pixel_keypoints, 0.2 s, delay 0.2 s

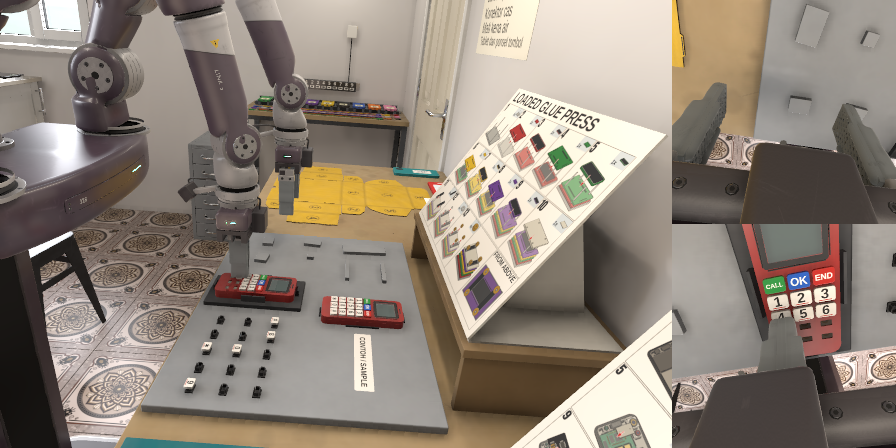R -166 79 777, -6 92 39, -4 39 -92, 0. L -99 -50 955, -6 92 39, -3 39 -92, 94. Base. Camera 1274, 7 -92 -39

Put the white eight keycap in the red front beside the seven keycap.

R411467436415560456410580424 L455380500 B500500500
